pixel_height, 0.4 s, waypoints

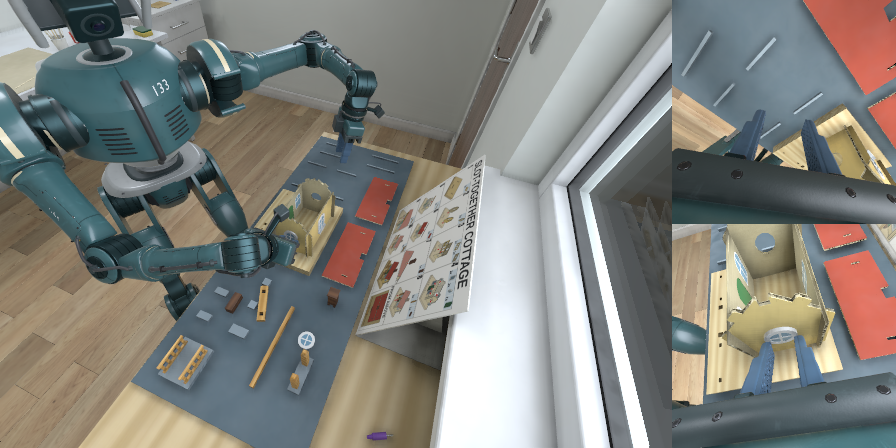R -89 592 441, 27 70 66, 93 0 -38, 25. L 44 542 737, -17 98 -4, 21 -1 -98, 44. Base. Camera 679, 4 76 65, 100 -5 0

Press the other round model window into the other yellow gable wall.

R266270121 L334174176497466511507 B500500500
